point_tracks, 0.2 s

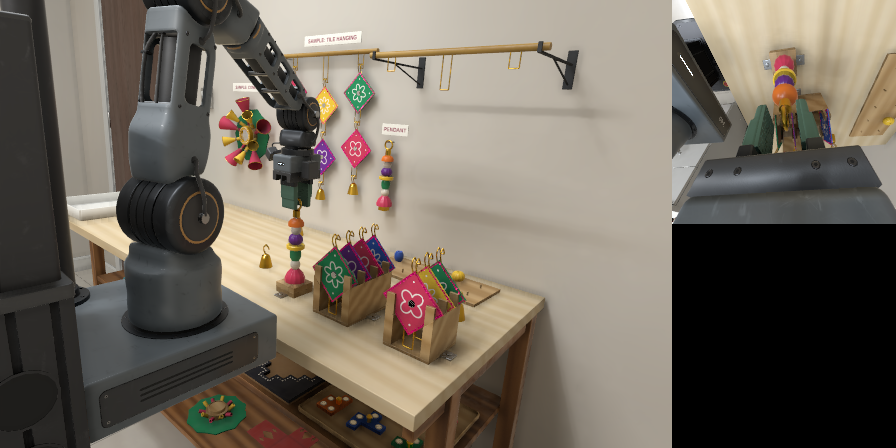R -87 -49 949, -5 96 27, 62 -18 76, 31. Base. Camera 410, 5 -97 -25
0: (296.8, 145.5, 0.917)
1: (287.2, 202.3, 0.930)
2: (303.2, 199.1, 0.969)
base: (0.000, 0.000, 0.000)

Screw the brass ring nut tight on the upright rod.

0: (297.1, 145.5, 0.919)
1: (292.4, 201.1, 0.944)
2: (298.9, 199.9, 0.959)
